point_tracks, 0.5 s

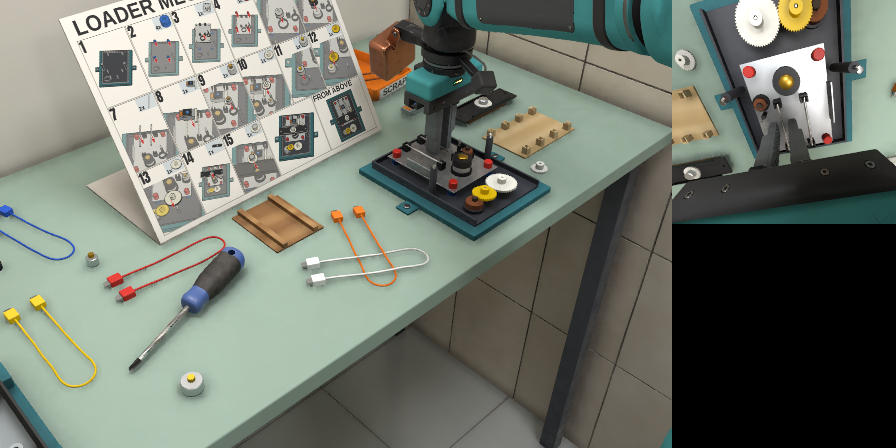R 151 -120 1097, 0 80 60, -74 41 -53, 13. Base. Camera 1460, 0 -80 -61
0: (444.5, 65.8, 1.024)
1: (445.0, 137.3, 1.105)
2: (429.8, 145.1, 1.088)
base: (0.000, 0.000, 0.000)

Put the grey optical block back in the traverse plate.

0: (459.8, 35.5, 1.027)
1: (459.2, 109.1, 1.108)
2: (444.3, 116.5, 1.090)
